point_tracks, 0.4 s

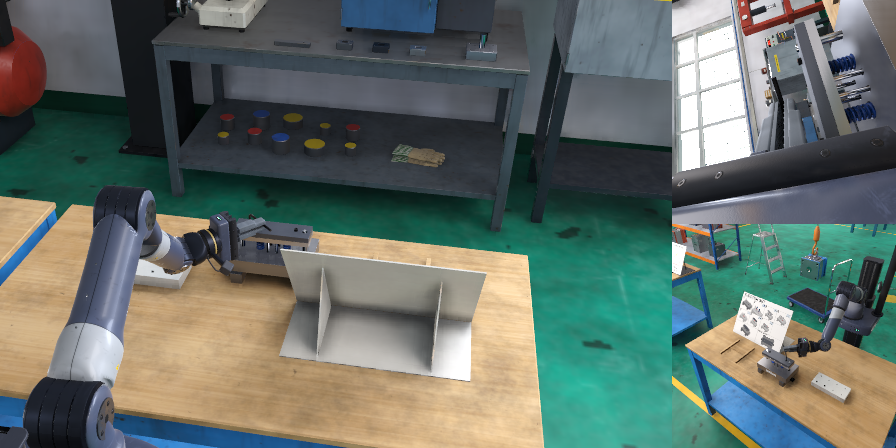R -184 2 1748, 80 -31 51, -2 84 55, 5. Base. Camera 1969, 2 -83 -56
0: (214.2, 239.8, 1.688)
1: (258.3, 219.4, 1.742)
2: (258.7, 228.1, 1.755)
base: (0.000, 0.000, 0.000)

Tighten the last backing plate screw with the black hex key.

0: (202.6, 233.9, 1.706)
1: (252.0, 221.5, 1.738)
2: (252.3, 228.4, 1.749)
